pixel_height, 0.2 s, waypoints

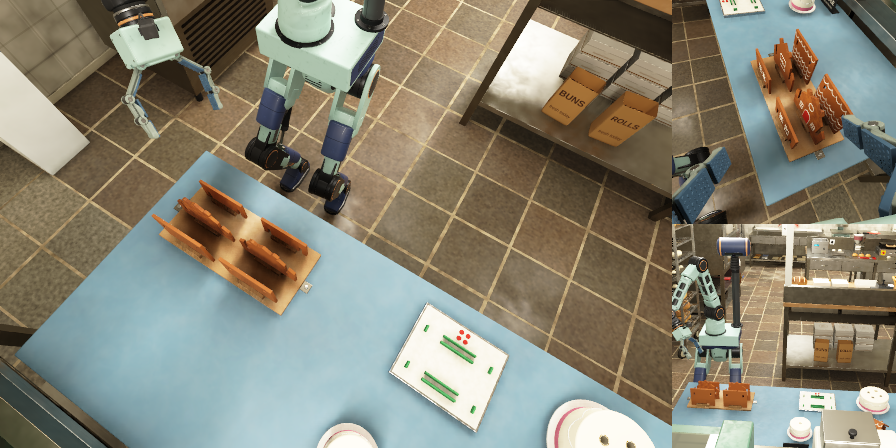R -273 597 471, 32 76 -56, -64 -26 -72, 138. Base. Camera 819, 5 92 39, 100 -5 0

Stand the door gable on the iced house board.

R177121225496520484500
